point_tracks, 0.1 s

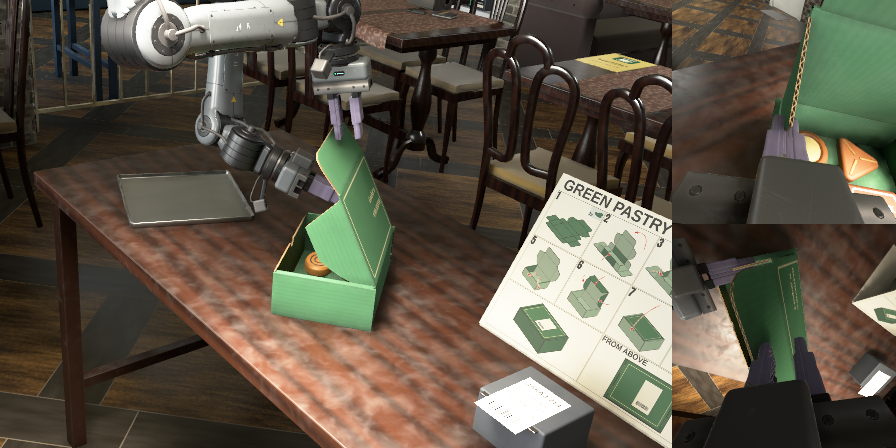R 22 -162 1445, 12 91 39, 98 -4 -21, 23. L 10 -52 1592, 90 44 5, -14 40 -91, 2. Base. Camera 1545, 9 -90 -43
0: (339.7, 61.6, 1.399)
1: (335.7, 130.7, 1.450)
2: (360.0, 129.1, 1.441)
10: (283.7, 168.0, 1.586)
11: (339.2, 198.0, 1.582)
12: (340.8, 193.7, 1.602)
base: (0.000, 0.000, 0.000)

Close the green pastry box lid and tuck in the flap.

0: (337.6, 76.6, 1.409)
1: (319.1, 143.8, 1.465)
2: (363.5, 144.1, 1.451)
10: (283.9, 167.9, 1.586)
11: (339.4, 198.1, 1.582)
12: (341.1, 193.6, 1.603)
